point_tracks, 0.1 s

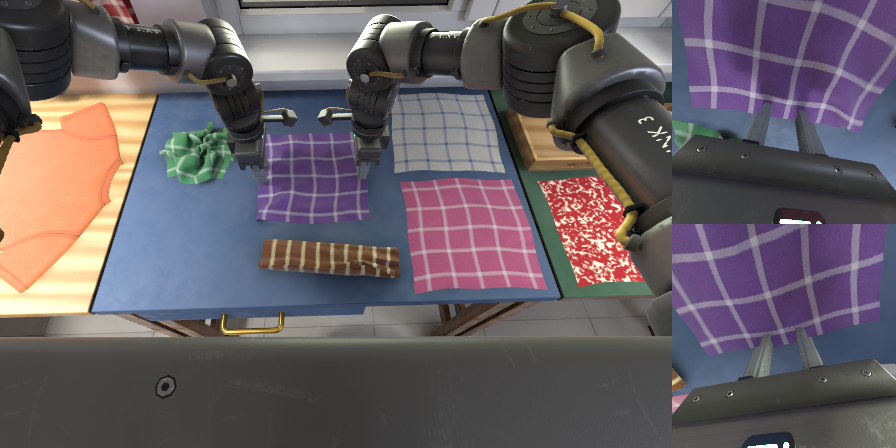R 58 -131 757, -4 47 88, -4 -88 47, 34. L -167 -122 751, 3 47 88, 5 88 -47, 34. Base. Head 0 62. Camera 1409, 0 -47 -88
0: (366.8, 127.7, 0.651)
1: (361.4, 175.3, 0.744)
2: (359.5, 156.4, 0.769)
10: (247.2, 131.3, 0.646)
11: (260.7, 178.9, 0.739)
12: (262.1, 159.7, 0.764)
base: (0.000, 0.000, 0.000)
head: (-0.001, 1.081)

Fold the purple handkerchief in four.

0: (366.5, 130.7, 0.658)
1: (361.1, 177.4, 0.751)
2: (359.2, 158.6, 0.777)
10: (248.3, 134.6, 0.654)
11: (261.5, 181.3, 0.747)
12: (262.8, 162.2, 0.773)
head: (-0.004, 1.082)
